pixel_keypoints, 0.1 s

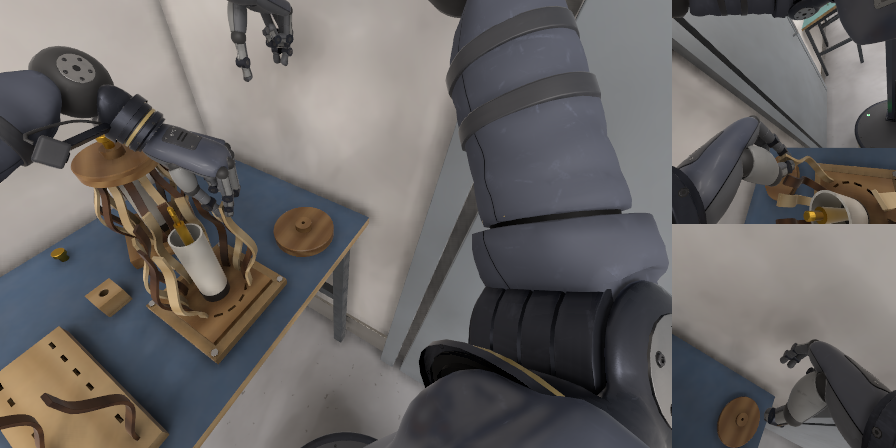R -124 -280 513, 0 68 74, 53 -62 57, 72, tips 15 3 125, 24 90 126, 7 90 125, -10 40 66, -21 39 59. L -175 -23 459, 9 67 73, -100 6 6, 0, tips 16 -38 124, 16 -52 126, 6 -45 63, -10 -43 56, -22 -42 51. Base. Camera 570, 0 -68 -73

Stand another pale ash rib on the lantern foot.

R413134500t500500500i500500500m500500500r500500500l500500499 L349379501379480501391478503t505482493i503518492m500500500r500501500l501501501 B500500500
